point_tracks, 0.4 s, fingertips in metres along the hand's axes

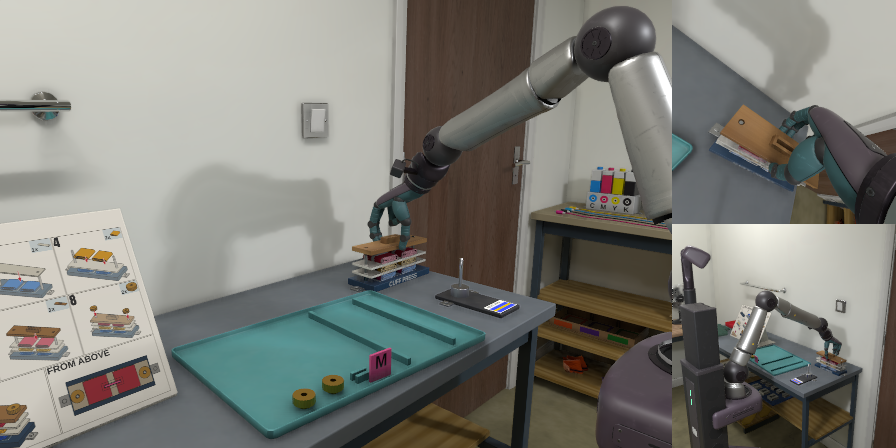R 116 37 1121, 0 98 21, -69 -15 70, 48, tips 15 15 124, 24 78 125, 6 78 126, -10 43 56, -22 41 51. Base. Camera 355, 0 -98 -21
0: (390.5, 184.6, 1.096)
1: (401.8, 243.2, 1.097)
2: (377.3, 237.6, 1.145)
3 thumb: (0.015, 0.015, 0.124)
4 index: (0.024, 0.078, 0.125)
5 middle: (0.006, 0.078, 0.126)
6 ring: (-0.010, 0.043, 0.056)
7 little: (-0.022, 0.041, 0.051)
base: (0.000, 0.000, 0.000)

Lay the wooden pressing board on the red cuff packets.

0: (390.4, 189.2, 1.098)
1: (398.8, 247.0, 1.105)
2: (379.7, 242.5, 1.142)
3 thumb: (0.017, 0.038, 0.120)
4 index: (0.023, 0.067, 0.123)
5 middle: (0.006, 0.067, 0.123)
7 little: (-0.022, 0.042, 0.051)
